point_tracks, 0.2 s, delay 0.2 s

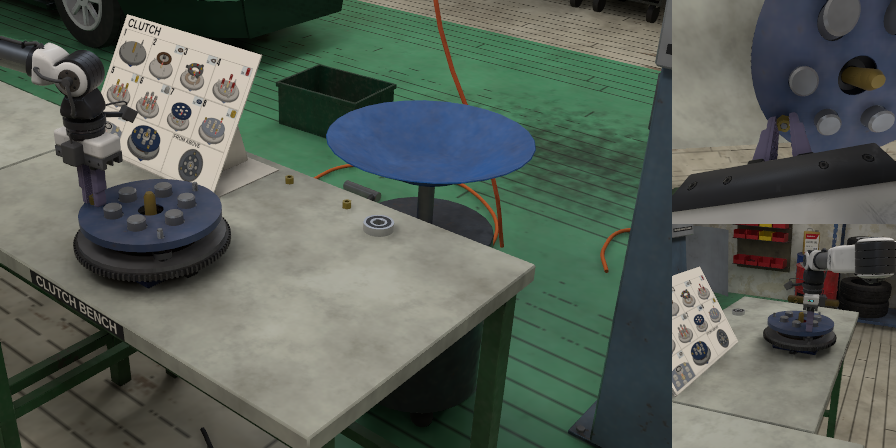R -421 -47 1566, -2 88 48, 85 27 -46, 16. Base. Camera 820, 1 -88 -48
0: (85.3, 132.0, 1.509)
1: (85.7, 193.3, 1.575)
2: (100.8, 198.5, 1.558)
base: (0.000, 0.000, 0.000)

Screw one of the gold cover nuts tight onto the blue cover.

0: (85.9, 132.5, 1.510)
1: (94.8, 192.6, 1.580)
2: (92.9, 200.1, 1.555)
